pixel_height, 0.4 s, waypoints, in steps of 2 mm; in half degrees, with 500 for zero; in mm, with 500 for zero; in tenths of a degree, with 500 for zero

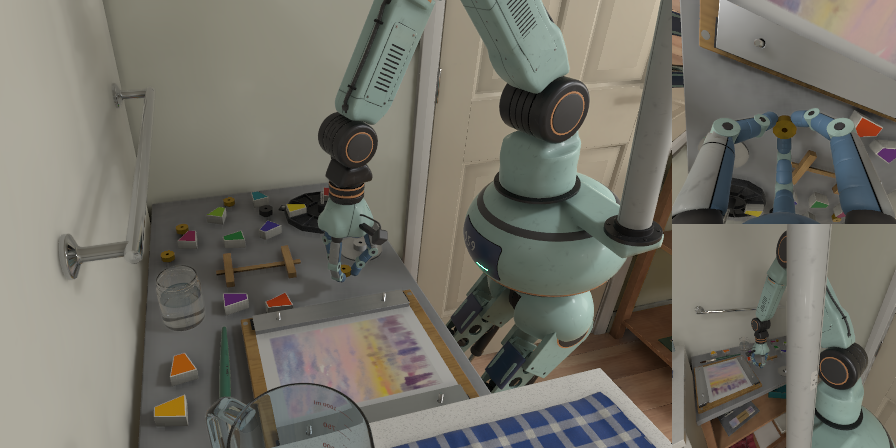R 17 553 761, -1 100 -1, -99 -1 -11, 20, tips 0 -16 146, 16 9 145, -17 10 146. Base. Camera 1425, 0 51 86, 100 0 0

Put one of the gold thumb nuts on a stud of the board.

R373259461500483500485t500518490i477488486m524485484
